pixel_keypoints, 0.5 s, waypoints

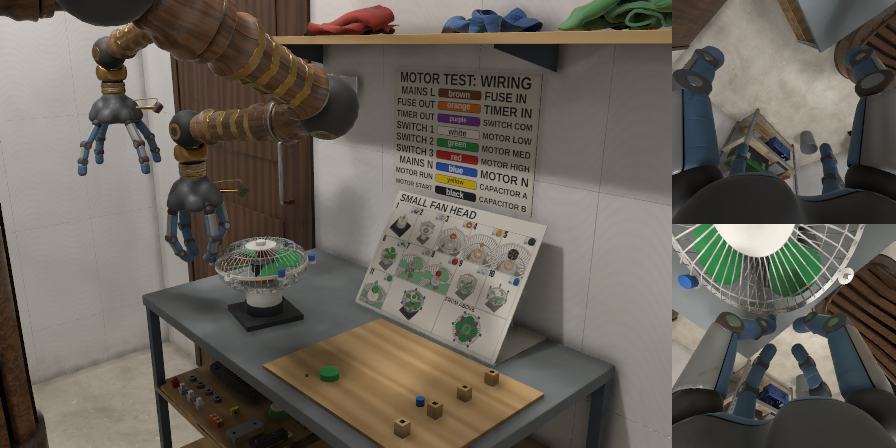R -311 64 1437, 3 95 30, -75 22 -62, 40, tips 0 -29 178, 31 0 179, 0 30 179, -31 0 179. L -570 -162 1662, 1 96 28, 77 17 -62, 195, tips 0 110 179, 110 0 179, 0 -110 179, -110 0 179. Base. Camera 634, -1 -96 -28

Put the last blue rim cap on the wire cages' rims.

R373445471389518472363527469t500497501i501500500m500500500r501500499 L281340500309415500265401500 B500500500
